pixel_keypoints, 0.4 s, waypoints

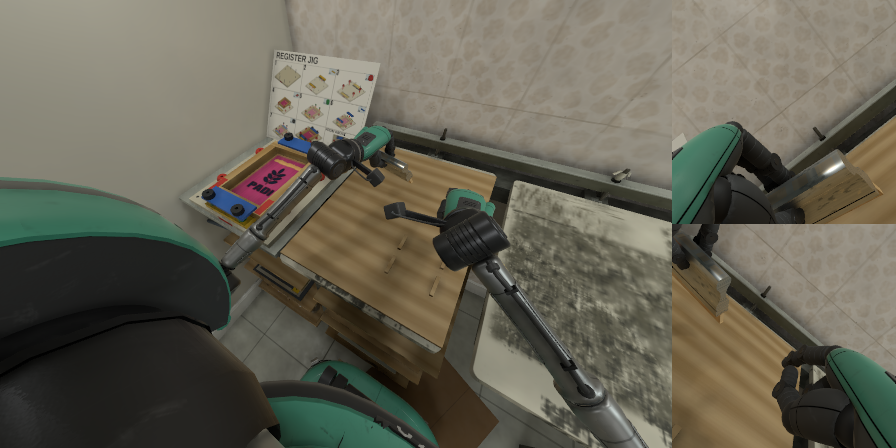R 237 -3 480, 22 36 91, 44 -86 24, 0, tips 33 78 95, 29 110 122, 5 40 64, -10 38 58, -22 38 55. L 138 -178 594, 47 15 87, -52 84 14, 5, tips 15 -28 123, 23 -47 125, 6 -48 124, -10 -43 56, -22 -42 51. Base. Head 33 44. Camera 1278, -5 -63 -77

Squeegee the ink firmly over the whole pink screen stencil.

R625456501t500501500i500500500m500500500r500499500l500500500 L517334466534378471537369473t505469488i493520489m499514491r500500500l500500500 B500500500
